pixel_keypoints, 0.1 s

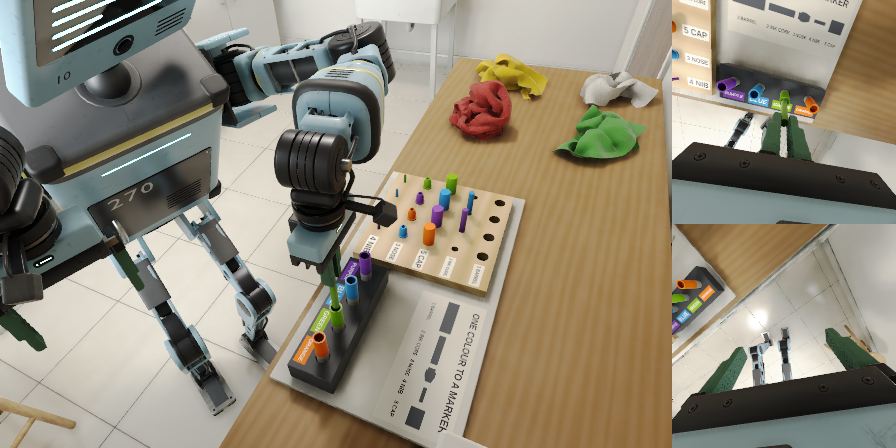R -299 101 524, 9 71 70, -75 51 -42, 110. L -7 75 652, 9 71 70, -42 67 -62, 10. Base. Camera 702, -9 -71 -70

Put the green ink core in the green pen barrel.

R195522500 L487502521493592523498577513
